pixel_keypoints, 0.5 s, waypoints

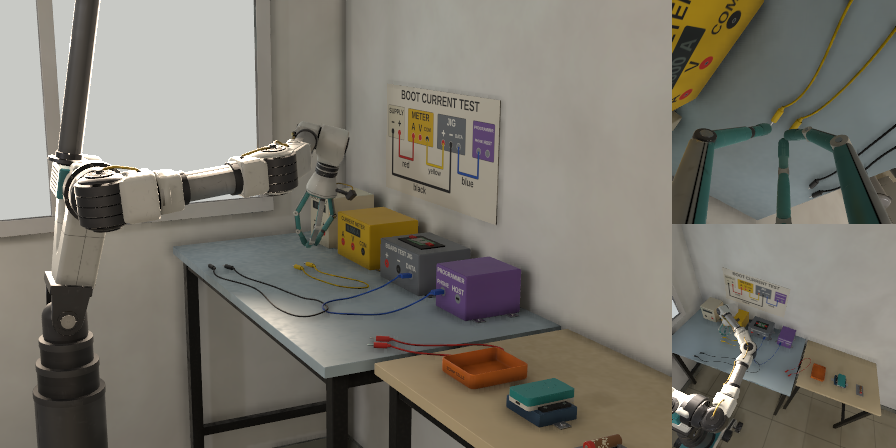R -74 50 2572, -24 90 37, -74 9 -67, 14, tips 0 -26 199, 6 3 200, -6 3 199. Base. Camera 695, 0 -97 -22

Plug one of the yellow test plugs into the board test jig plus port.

R483500506476559505469559507t500500500i500500500m500500500 B500500500
